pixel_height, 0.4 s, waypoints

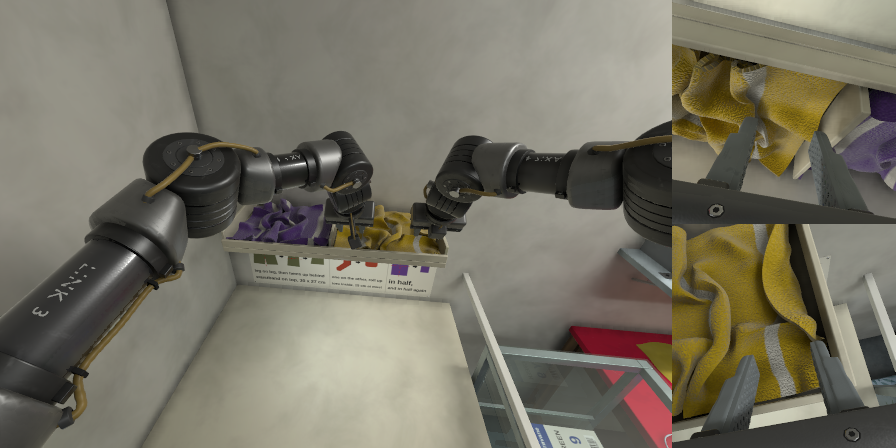R 233 392 601, 8 80 60, 99 0 -14, 44. L 40 394 625, 8 80 60, -99 0 14, 44. Base. Head 7 31. Camera 990, 0 52 85, 100 0 0

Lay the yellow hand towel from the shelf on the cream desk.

R422246552498500501500 L349242547498500500500 B500500500 E500500
